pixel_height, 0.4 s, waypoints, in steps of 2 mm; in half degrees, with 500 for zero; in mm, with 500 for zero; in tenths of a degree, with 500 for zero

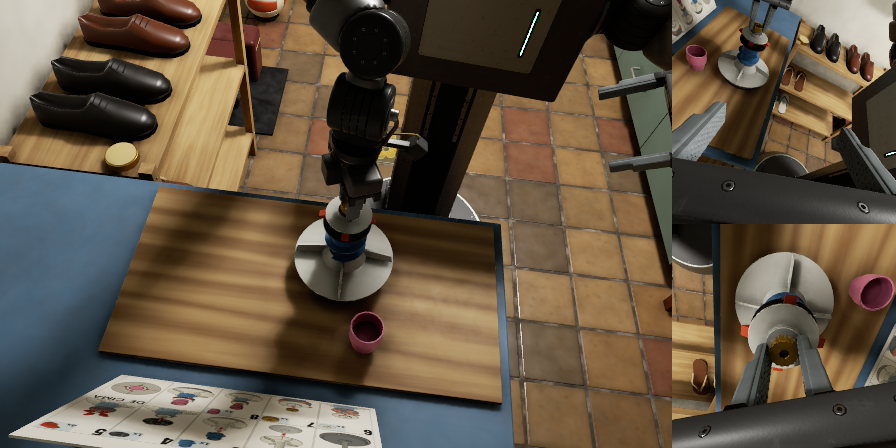R 53 689 491, 0 100 0, 27 0 -96, 27. L 428 561 546, -86 49 14, 4 -22 97, 110. Base. Camera 1743, 4 84 55, 100 -5 0

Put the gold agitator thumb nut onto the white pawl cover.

R349203526500603499473 L612127591
